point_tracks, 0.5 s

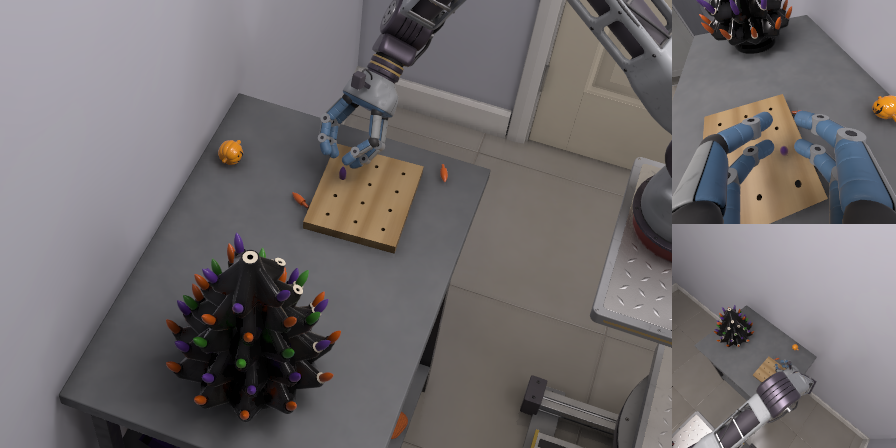R 10 -121 1936, -45 89 7, -82 -45 35, 24, tips 18 -20 146, 18 20 147, -18 20 146, -18 -20 146. Camera 1545, 4 -61 -79
0: (372.5, 90.7, 1.928)
1: (351.3, 158.4, 1.929)
2: (330.4, 147.6, 1.944)
3: (0.018, -0.020, 0.146)
4: (0.018, 0.020, 0.147)
5: (-0.018, 0.020, 0.146)
6: (-0.018, -0.020, 0.146)

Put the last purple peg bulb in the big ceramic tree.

0: (372.4, 93.1, 1.900)
1: (349.9, 160.6, 1.926)
2: (330.7, 147.8, 1.942)
5: (-0.018, 0.019, 0.146)
6: (-0.018, -0.019, 0.146)
